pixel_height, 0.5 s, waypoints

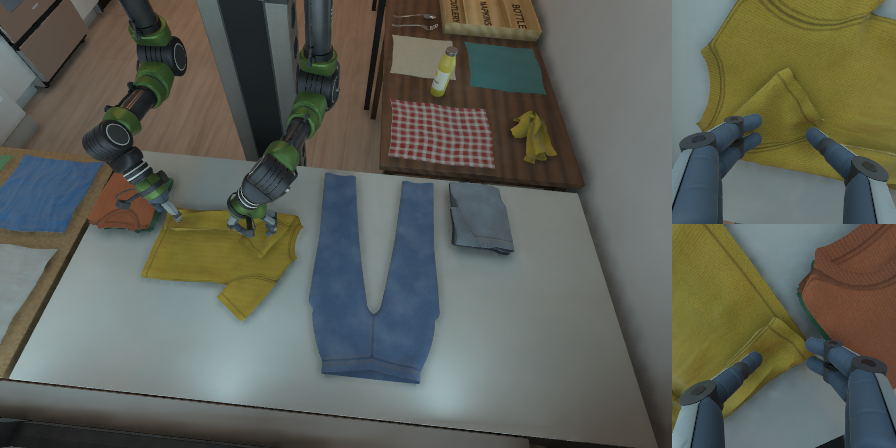R -431 787 465, 0 100 -1, -78 0 62, 47, tips 0 -33 146, 12 31 147, -12 32 147. L -188 787 413, 0 100 -1, -99 0 -12, 48, tips 0 33 146, 12 -32 147, -12 -32 147. Base. Camera 838, 3 88 48, 100 -3 0

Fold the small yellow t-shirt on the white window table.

R147240147486455504501t500500500i500500500m500500500 L240258146485505501501t500500500i500500500m500500500
